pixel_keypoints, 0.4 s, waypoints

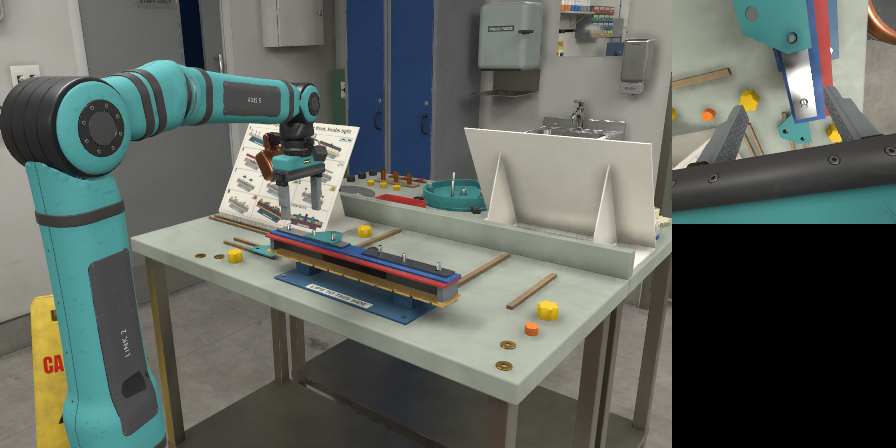R -74 -32 1273, 4 95 29, -67 24 -70, 80. Base. Camera 477, -3 -95 -30

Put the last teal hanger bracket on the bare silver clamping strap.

R431416571450485567417500571 B500500500
